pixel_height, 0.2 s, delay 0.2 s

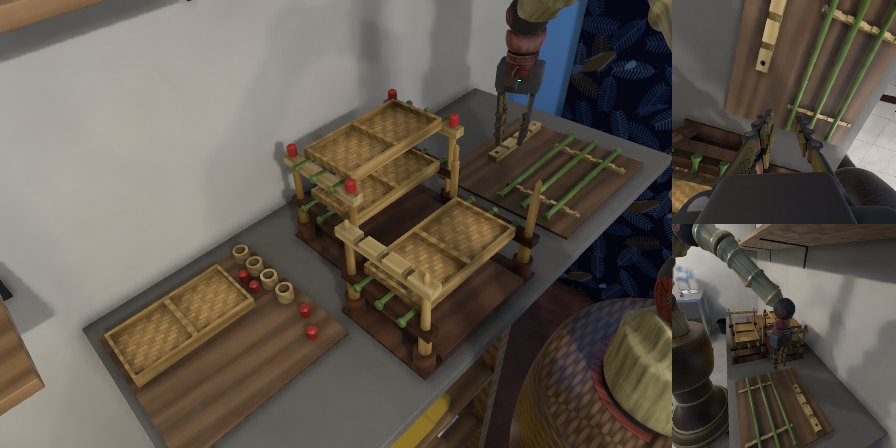R 346 662 1005, 0 100 -1, 89 -1 -45, 32. Base. Camera 811, -7 67 74, 100 10 0

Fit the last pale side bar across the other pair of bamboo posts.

R512124115501526500500 B500500500
